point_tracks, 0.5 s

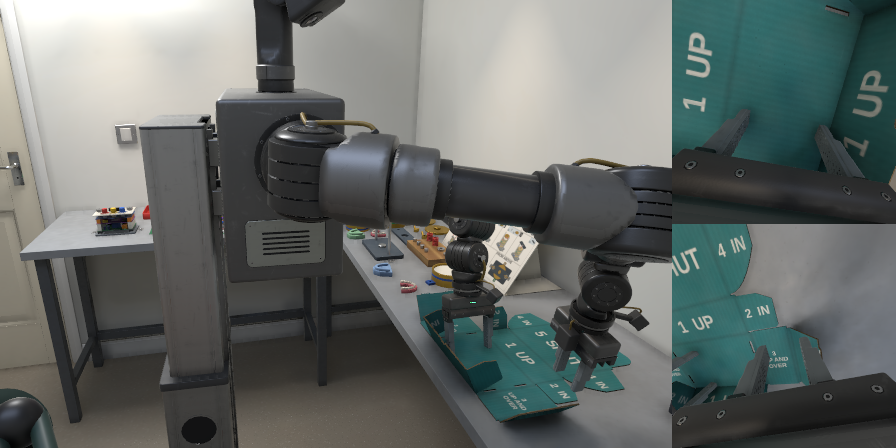R 432 280 858, -4 88 47, 23 46 -86, 40. L 311 281 1076, 6 100 8, -97 7 -22, 83. Base. Camera 624, 0 -95 -32
0: (586.8, 323.1, 0.802)
1: (557.6, 362.2, 0.883)
2: (578.8, 386.1, 0.832)
10: (466.8, 293.1, 1.066)
11: (448.0, 346.7, 1.065)
12: (488.4, 340.9, 1.088)
base: (0.000, 0.000, 0.000)

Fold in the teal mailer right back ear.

0: (587.1, 326.0, 0.820)
1: (559.5, 365.0, 0.900)
2: (580.3, 388.1, 0.848)
10: (466.3, 297.2, 1.069)
11: (447.3, 350.5, 1.068)
12: (487.9, 344.9, 1.090)
